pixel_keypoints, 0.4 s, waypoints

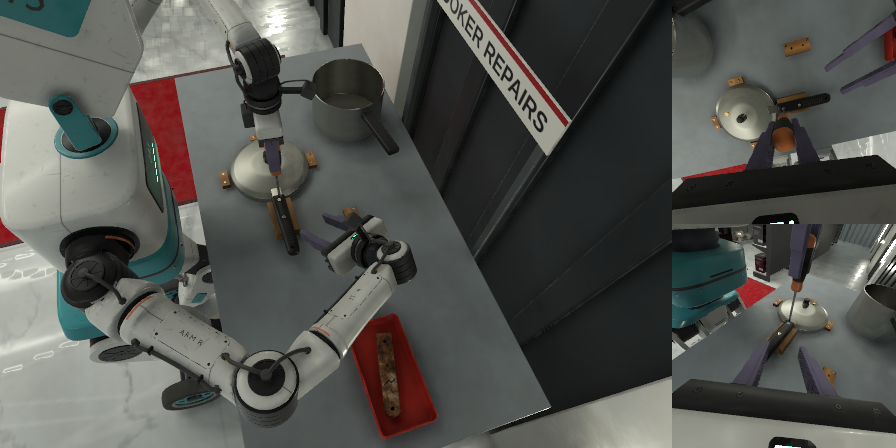R -42 7 975, -57 -23 79, 73 -58 36, 54. L -135 -140 961, -2 51 86, 20 85 -49, 29. Base. Camera 971, 2 -51 -86

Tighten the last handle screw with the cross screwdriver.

R512525500 L431346504445409512428400494
